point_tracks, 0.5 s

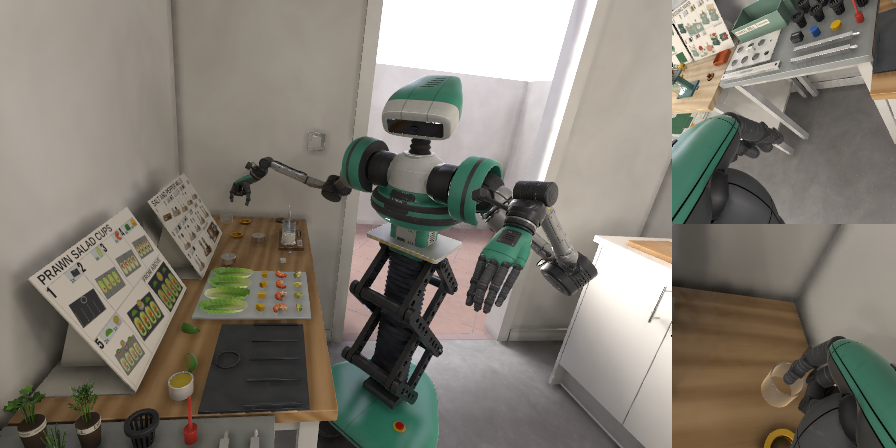R -447 -106 1635, -18 98 13, -91 -21 36, 46, tips 15 5 124, 15 88 125, 7 44 74, -10 40 66, -21 39 60. L 298 136 709, -10 94 33, 68 -18 71, 96, tips 15 12 123, 21 -106 124, 4 -106 125, -13 -107 122, -28 -104 102. Base. Camera 1397, 10 -94 -33
0: (242.1, 174.4, 1.620)
1: (244.2, 201.5, 1.624)
2: (232.6, 198.8, 1.647)
3: (0.015, 0.005, 0.124)
4: (0.015, 0.088, 0.125)
5: (0.007, 0.044, 0.074)
6: (-0.010, 0.040, 0.066)
7: (-0.021, 0.039, 0.060)
10: (498.7, 235.1, 0.669)
11: (494.2, 282.0, 0.750)
12: (472.0, 300.4, 0.668)
13: (0.015, 0.012, 0.123)
14: (0.021, -0.106, 0.124)
15: (0.004, -0.106, 0.125)
16: (-0.013, -0.107, 0.122)
17: (-0.028, -0.104, 0.102)
base: (0.000, 0.000, 0.000)

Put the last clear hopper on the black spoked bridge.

0: (231.1, 181.6, 1.676)
1: (230.7, 207.9, 1.677)
2: (222.6, 204.4, 1.715)
3: (0.015, 0.006, 0.124)
10: (498.6, 235.1, 0.669)
11: (494.2, 282.1, 0.750)
12: (472.0, 300.5, 0.668)
